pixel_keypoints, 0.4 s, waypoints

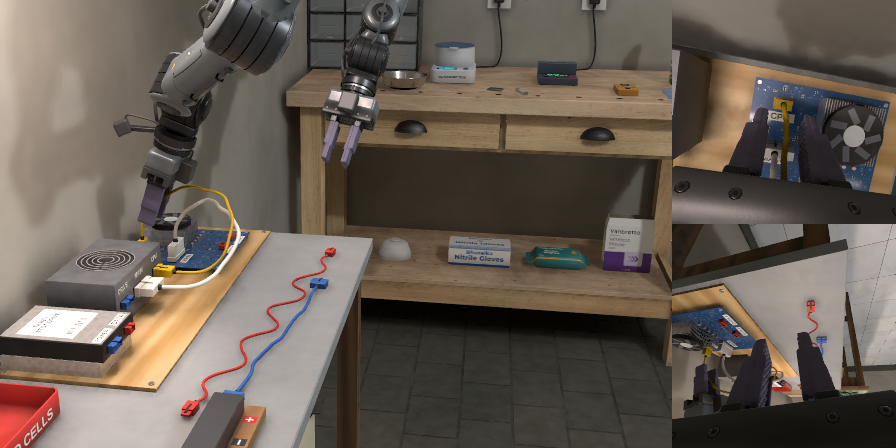R 0 -126 1649, -30 93 -22, 94 25 -23, 28. L -314 -19 1508, -34 87 36, 16 -32 93, 32. Base. Camera 562, 0 -95 -33

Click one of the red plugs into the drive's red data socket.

R518313499 L350342460331436456325447459 B500500500
